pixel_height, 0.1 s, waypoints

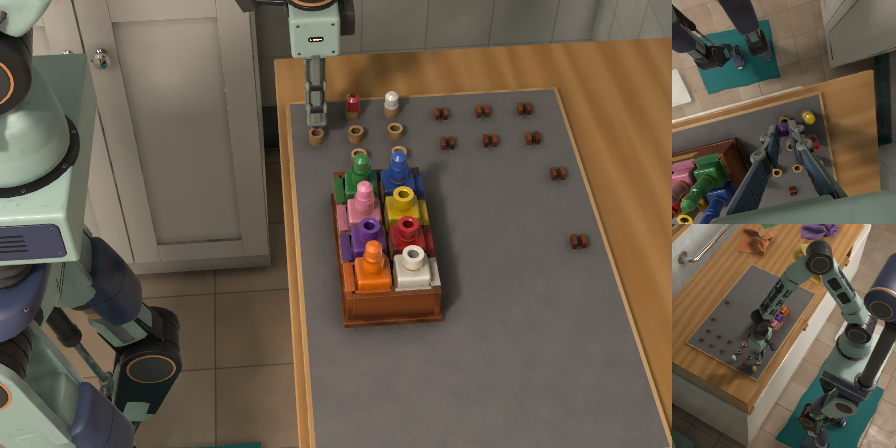R -30 959 1043, 0 100 0, -9 0 100, 17. Base. Camera 1037, 0 76 65, 100 0 0

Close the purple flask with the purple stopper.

R315096102500502499493 B500501500
